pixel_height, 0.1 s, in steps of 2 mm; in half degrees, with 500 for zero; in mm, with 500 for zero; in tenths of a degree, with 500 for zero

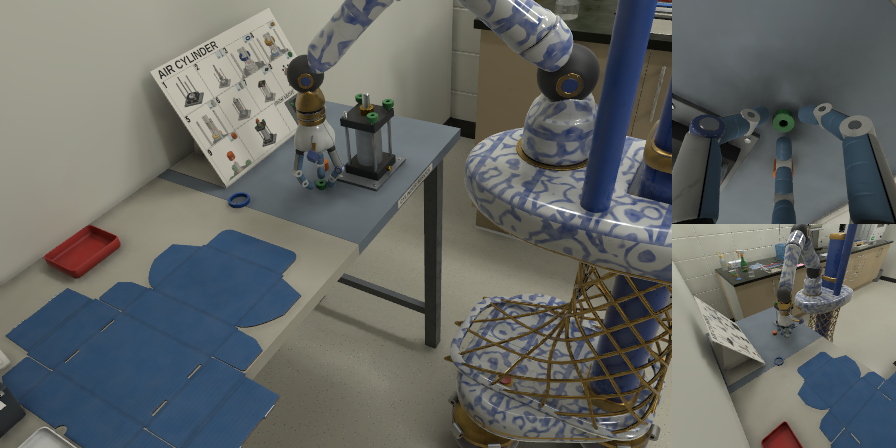R -106 736 1109, 1 100 0, -86 1 51, 34, tips 0 -25 146, 22 13 147, -22 12 147. Base. Camera 1580, -6 61 79, 100 10 0

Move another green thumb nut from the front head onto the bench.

R320163441500498500501t500500500i500500500m500500500 B500500500
